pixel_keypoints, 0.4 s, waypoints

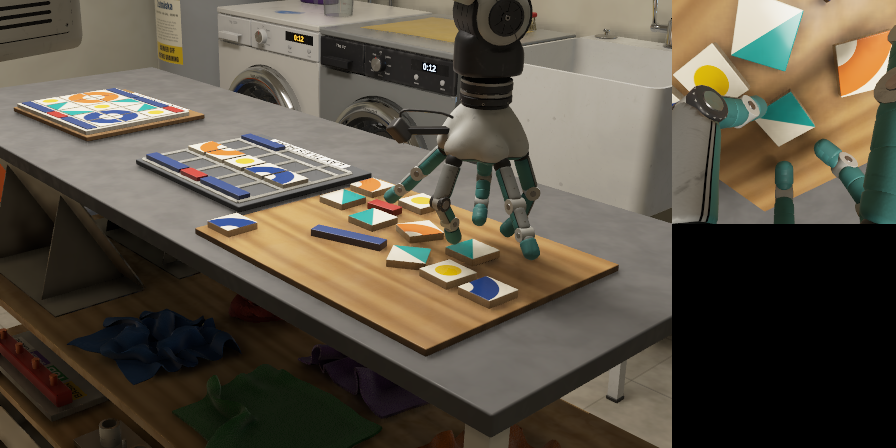R 168 1 1082, -1 93 37, 78 -22 59, 58, tips 0 -37 147, 112 -36 130, 22 30 147, -22 30 147, -112 -36 130. Base. Camera 436, 1 -93 -36

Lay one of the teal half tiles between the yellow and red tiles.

R645357500615513499662489501t500500500i502499498m499500500r500500500l499500499
